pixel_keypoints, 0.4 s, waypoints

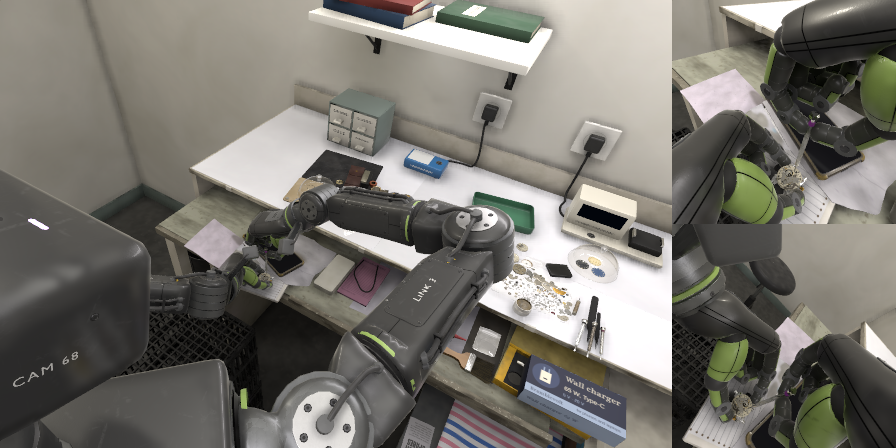R -152 68 888, -12 68 73, -92 -36 18, 0, tips 18 37 106, 20 52 108, 7 44 67, -10 42 59, -22 41 54. L -165 120 914, 53 35 78, 51 60 -62, 15, tips 16 -25 124, 16 -65 125, 7 -44 71, -9 -41 63, -21 -39 57. Camera 1544, 7 -74 -67

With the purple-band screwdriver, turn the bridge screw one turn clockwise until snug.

R430489499434548499427541502t500502499i500497498m500500500r500500500l500500500 L388556501429584503425572498t499497500i500503500m500500500r500500500l500500500
